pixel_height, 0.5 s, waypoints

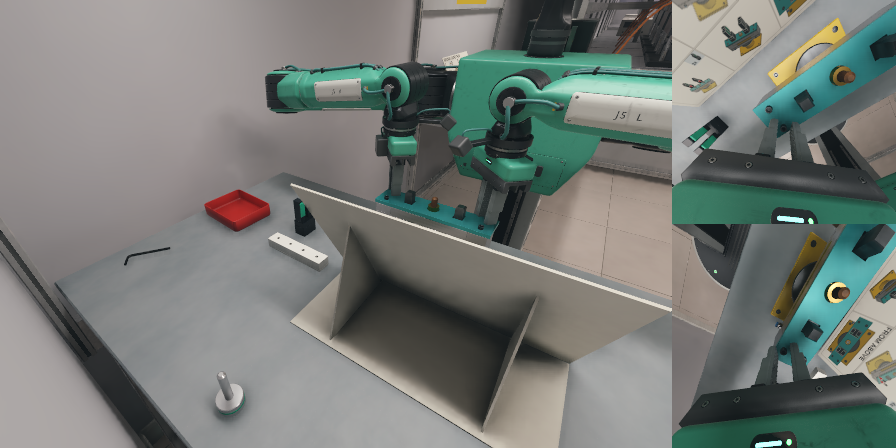R 121 322 629, 0 100 0, 2 0 -100, 19. L 275 322 511, 0 100 0, -11 0 99, 19. Base. Camera 474, -1 55 83, 100 2 0

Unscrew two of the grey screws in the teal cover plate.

R394186152500629500500 L487213152500630500500 B500500500
